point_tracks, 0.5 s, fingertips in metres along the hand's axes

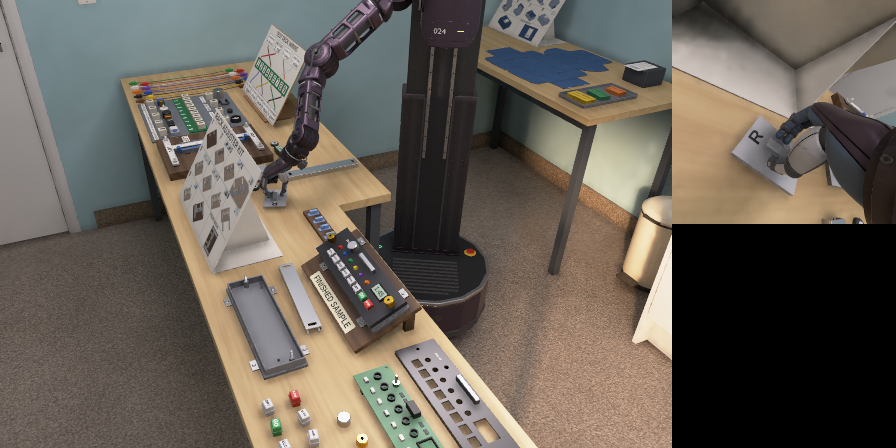R -184 -93 1802, 1 83 56, -100 1 -1, 26, tips 13 20 104, 20 59 106, 6 59 105, -8 34 55, -18 33 50. Base. Camera 1707, 0 -83 -55
0: (271.8, 156.9, 1.736)
1: (282.0, 192.2, 1.803)
2: (266.7, 192.4, 1.802)
3 thumb: (0.013, 0.020, 0.104)
4 index: (0.020, 0.059, 0.106)
5 middle: (0.006, 0.059, 0.105)
6 ring: (-0.008, 0.034, 0.055)
7 little: (-0.018, 0.033, 0.050)
base: (0.000, 0.000, 0.000)

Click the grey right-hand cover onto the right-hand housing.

0: (272.0, 158.3, 1.739)
1: (280.4, 193.6, 1.805)
2: (268.4, 193.7, 1.805)
3 thumb: (0.013, 0.025, 0.104)
4 index: (0.020, 0.053, 0.106)
5 middle: (0.006, 0.054, 0.105)
6 ring: (-0.008, 0.034, 0.056)
